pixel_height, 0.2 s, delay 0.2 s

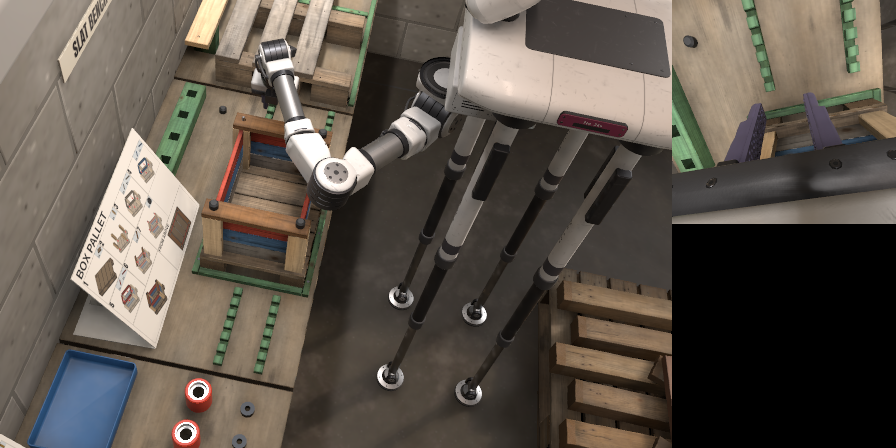R 7 1380 1345, 5 97 23, 98 -1 -17, 40. Base. Camera 1583, 10 81 58, 99 -12 0

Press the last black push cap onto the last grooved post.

R248101136488499503500 B500500500
